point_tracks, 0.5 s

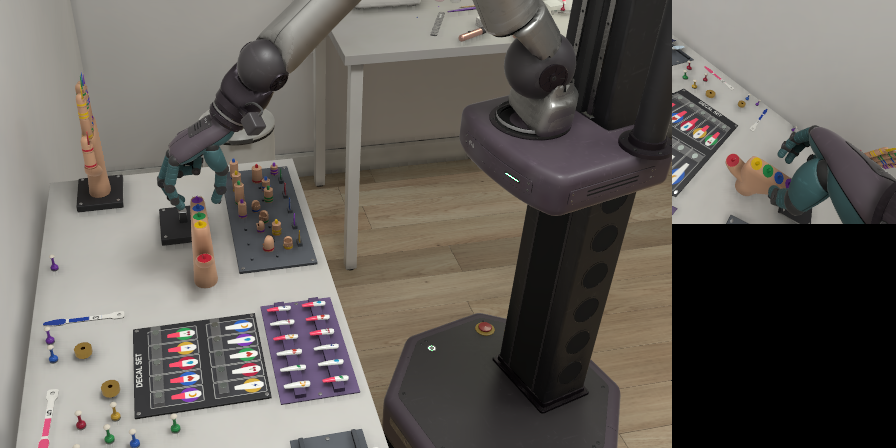R -216 -41 1260, -1 81 58, -98 10 -17, 40, tips 15 19 124, 23 74 125, 6 74 125, -10 40 66, -21 39 60. Base. Camera 1629, 1 -81 -58
0: (189.7, 129.3, 1.190)
1: (216.0, 194.9, 1.265)
2: (177.4, 198.7, 1.255)
3: (0.015, 0.019, 0.124)
4: (0.023, 0.074, 0.125)
5: (0.006, 0.074, 0.125)
6: (-0.010, 0.040, 0.066)
7: (-0.021, 0.039, 0.060)
base: (0.000, 0.000, 0.000)

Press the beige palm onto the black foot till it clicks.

0: (191.1, 149.0, 1.210)
1: (216.7, 212.4, 1.285)
2: (178.7, 216.4, 1.275)
3: (0.015, 0.019, 0.125)
4: (0.023, 0.075, 0.125)
7: (-0.021, 0.039, 0.059)
